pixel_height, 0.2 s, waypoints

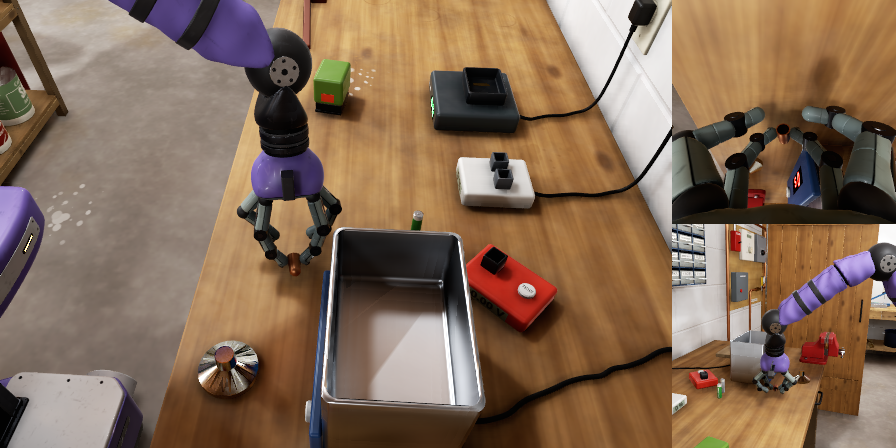R -54 546 450, 3 96 -27, 99 0 11, 36, tips 18 -26 131, 18 26 131, -18 14 149, -18 -16 149. Camera 575, 1 74 67, 100 -1 0

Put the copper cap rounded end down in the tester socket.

R303227072500522500501t500499500i500500500m500495498r500505499
